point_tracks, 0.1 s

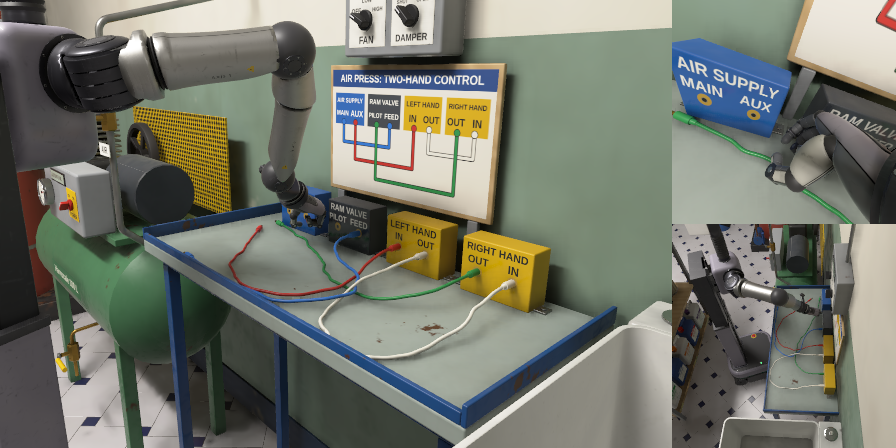R -73 6 1250, -21 72 66, 91 -12 41, 8, tips 15 24 91, 15 54 92, 5 36 62, -8 34 56. Base. Camera 386, 1 -96 -27
0: (313.5, 187.3, 1.170)
1: (298.9, 226.4, 1.244)
2: (309.9, 225.0, 1.256)
3: (0.015, 0.024, 0.091)
4: (0.015, 0.054, 0.092)
5: (0.005, 0.036, 0.062)
6: (-0.008, 0.034, 0.056)
base: (0.000, 0.000, 0.000)

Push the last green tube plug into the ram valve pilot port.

0: (314.5, 190.9, 1.174)
1: (298.7, 229.9, 1.246)
2: (309.5, 228.3, 1.259)
6: (-0.008, 0.034, 0.055)
